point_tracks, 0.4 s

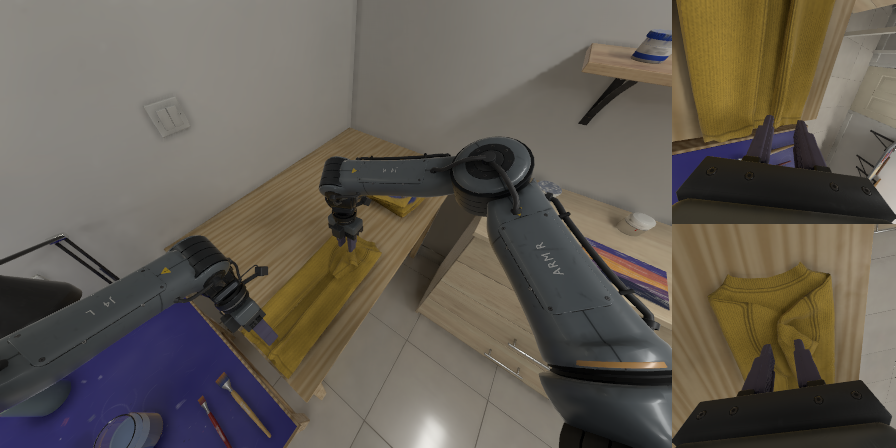R 36 66 730, 8 69 72, 79 40 -47, 30. L -170 272 554, 42 80 43, 66 5 -75, 30. Base. Head -30 50. Camera 672, 0 -64 -77
0: (343.9, 217.3, 0.644)
1: (339.9, 240.1, 0.742)
2: (352.2, 246.8, 0.718)
10: (236.5, 301.7, 0.502)
11: (270.6, 337.5, 0.535)
12: (261.9, 329.0, 0.573)
base: (0.000, 0.000, 0.000)
head: (-0.524, 0.871)

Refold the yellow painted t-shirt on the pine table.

0: (349.3, 216.1, 0.614)
1: (341.6, 238.1, 0.714)
2: (354.4, 245.8, 0.694)
10: (237.9, 297.8, 0.472)
11: (270.4, 332.7, 0.522)
12: (259.6, 322.3, 0.555)
